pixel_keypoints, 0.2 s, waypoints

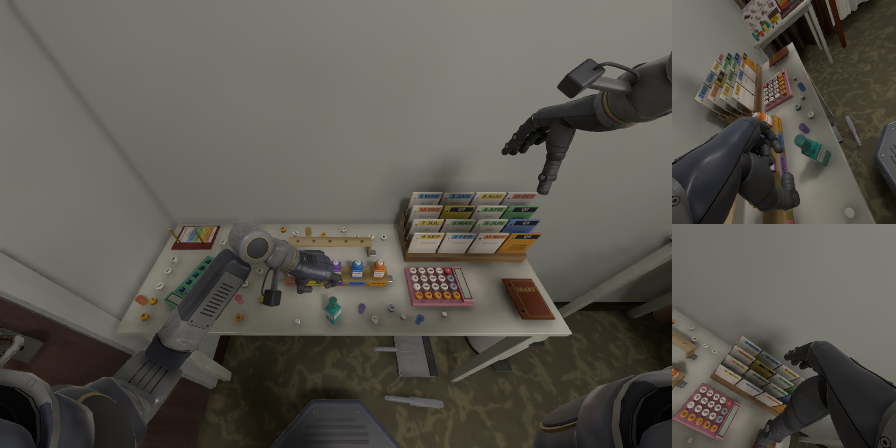R 342 -104 440, 0 67 74, 0 -74 67, 96, tips 15 -12 123, 21 106 124, 4 106 125, -13 107 122, -28 104 102. L -43 164 616, 1 67 75, -98 16 -13, 17, tips 17 -24 106, 17 -68 108, 6 -43 74, -10 -40 66, -22 -39 60. Base. Head 0 48. Camera 693, 0 -67 -74

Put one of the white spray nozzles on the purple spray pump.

R735308500 L461574489458612492475609489t500501500i500501500m500500501r500500499l500500500 B500500500 E500500
